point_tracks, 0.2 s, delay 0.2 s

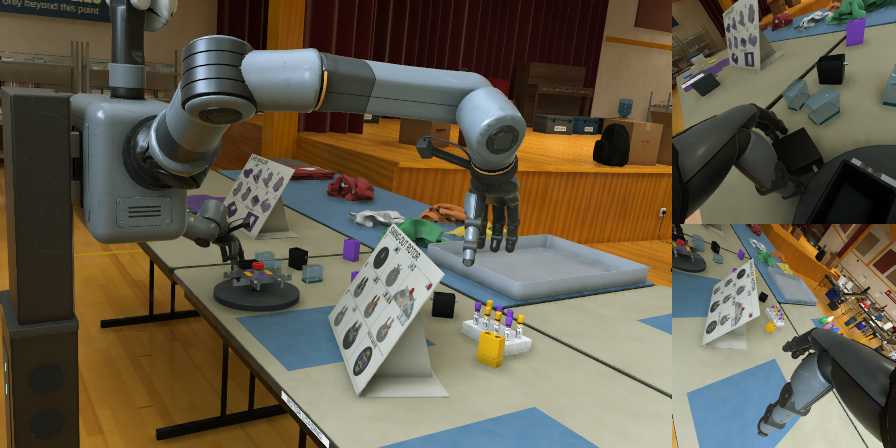R 218 39 981, -8 97 22, 44 -16 88, 96, tips 17 -13 122, 29 106 123, 6 107 125, -18 107 121. L -296 133 1941, 18 96 23, 5 23 -97, 72, tips 17 -2 124, 28 -91 125, 6 -91 125, -13 -40 67. Base. Camera 1425, 8 -97 -23
0: (488.9, 170.5, 0.955)
1: (468.4, 256.6, 0.930)
2: (487.2, 241.3, 1.033)
3: (0.017, -0.013, 0.122)
4: (0.029, 0.106, 0.123)
5: (0.006, 0.107, 0.125)
6: (-0.018, 0.107, 0.121)
10: (227.7, 229.3, 1.914)
11: (235.0, 271.9, 1.897)
12: (238.1, 262.9, 1.986)
13: (0.017, -0.002, 0.124)
14: (0.028, -0.091, 0.125)
15: (0.006, -0.091, 0.125)
16: (-0.013, -0.040, 0.067)
base: (0.000, 0.000, 0.000)

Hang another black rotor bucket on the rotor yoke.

0: (488.9, 170.5, 0.955)
1: (468.3, 256.6, 0.930)
2: (487.2, 241.3, 1.032)
10: (227.6, 229.2, 1.913)
11: (235.4, 270.2, 1.912)
12: (237.4, 264.4, 1.970)
13: (0.017, -0.014, 0.124)
14: (0.027, -0.079, 0.125)
15: (0.006, -0.079, 0.125)
